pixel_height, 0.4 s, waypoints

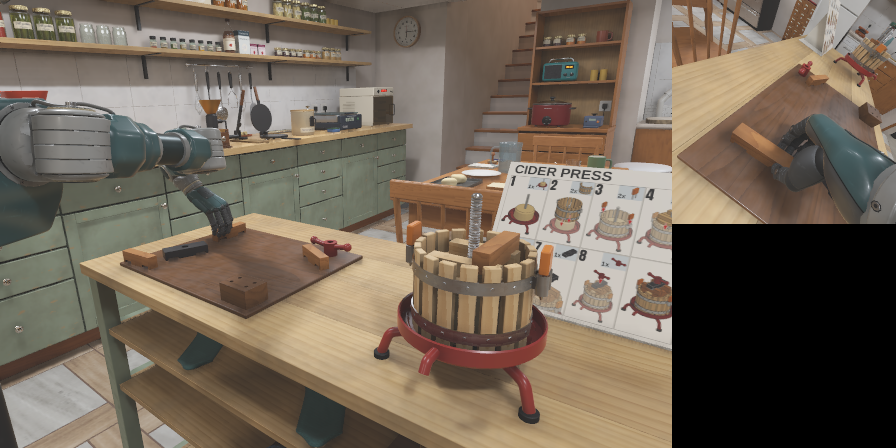R -350 372 1246, 9 98 16, 88 0 -48, 19, tips 16 29 124, 21 64 126, 4 63 125, -13 61 122, -28 60 109. Base. Camera 414, -1 28 96, 100 3 0

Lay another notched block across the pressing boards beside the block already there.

R226215086500500500485t500516496i500491497m500497499r501497499l500500500 B500500500
